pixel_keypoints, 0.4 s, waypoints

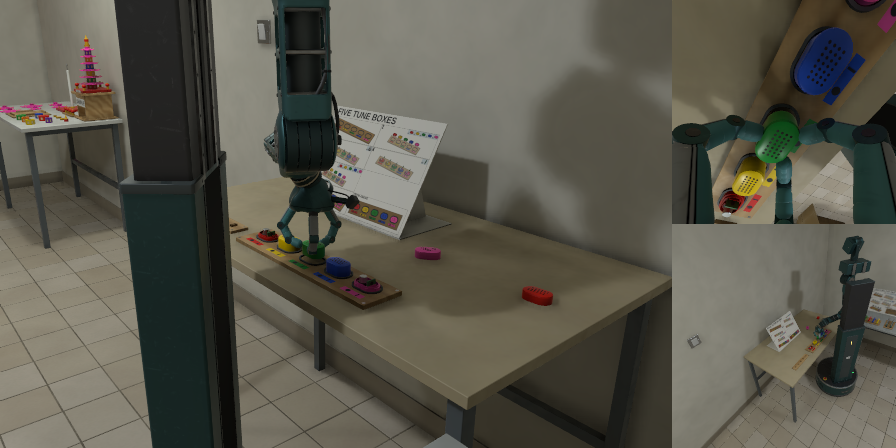R -56 57 1260, -5 96 29, -78 14 -60, 40, tips 0 -32 136, 23 13 136, -22 13 135. Base. Camera 495, 0 -95 -32

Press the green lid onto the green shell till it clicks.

R474462502480540498464546505t500514493i484491489m515491490 B500500500
